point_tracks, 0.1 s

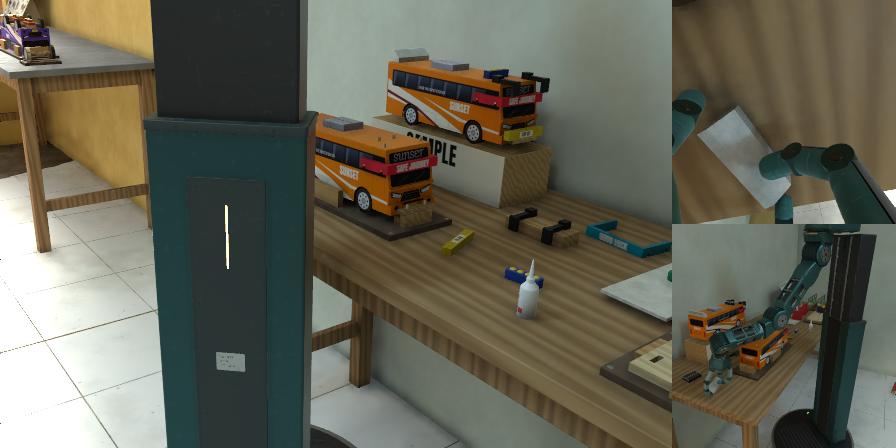R -153 -180 1747, -2 93 35, -99 -7 12, 93, tips 0 -80 153, -11 -6 132, -62 36 153. Base. Camera 481, 3 -93 -36
0: (272.3, 100.7, 1.704)
1: (295.3, 150.8, 1.740)
2: (250.4, 148.1, 1.754)
3: (0.000, -0.080, 0.153)
4: (-0.011, -0.006, 0.132)
5: (-0.062, 0.036, 0.153)
base: (0.000, 0.000, 0.000)

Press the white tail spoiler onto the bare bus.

0: (272.1, 101.2, 1.705)
1: (295.1, 151.3, 1.741)
2: (250.2, 148.6, 1.754)
5: (-0.062, 0.035, 0.153)
